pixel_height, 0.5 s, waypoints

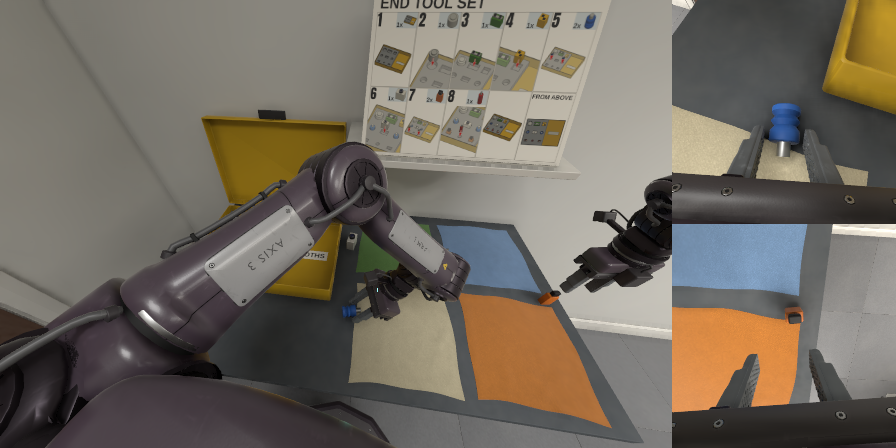R 567 475 265, 0 100 0, 100 0 1, 50. L 51 588 261, -61 79 -8, -12 0 99, 39. Base. Head 22 45. Camera 607, 0 71 71, 100 0 0

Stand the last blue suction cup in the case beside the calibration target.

R579285133500499500500 L355309020500500500493 B500499500
